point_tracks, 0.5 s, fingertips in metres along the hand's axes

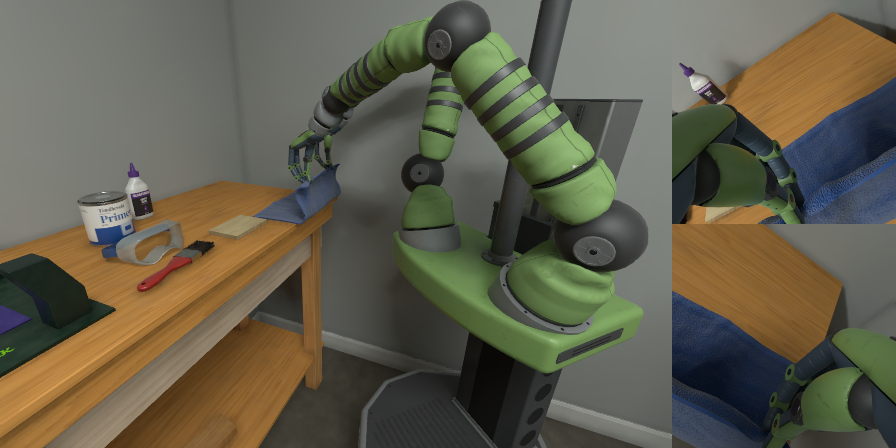R -25 -212 1170, 14 94 32, -93 1 37, 2, tips 15 30 146, 23 46 144, 7 46 143. L -91 -139 980, 1 93 36, 94 12 -33, 0, tips 15 -31 146, 23 -47 144, 6 -47 144. Camera 1324, 1 -93 -37
0: (323.3, 131.3, 1.132)
1: (331.0, 164.8, 1.166)
2: (325.6, 165.3, 1.174)
3 thumb: (0.015, 0.030, 0.146)
4 index: (0.023, 0.046, 0.144)
5 middle: (0.007, 0.046, 0.143)
10: (303.5, 137.6, 0.937)
11: (308.3, 178.1, 0.977)
12: (302.3, 177.6, 0.983)
13 thumb: (0.015, -0.031, 0.146)
14 index: (0.023, -0.047, 0.144)
15 middle: (0.006, -0.047, 0.144)

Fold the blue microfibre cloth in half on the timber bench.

0: (299.9, 142.2, 1.175)
1: (309.1, 173.9, 1.208)
2: (304.3, 174.6, 1.215)
3 thumb: (0.016, 0.042, 0.145)
4 index: (0.021, 0.039, 0.140)
5 middle: (0.006, 0.042, 0.141)
10: (272.0, 150.7, 0.984)
11: (283.9, 188.0, 1.017)
12: (278.4, 188.7, 1.024)
13 thumb: (0.016, -0.045, 0.145)
14 index: (0.021, -0.040, 0.140)
15 middle: (0.006, -0.043, 0.142)
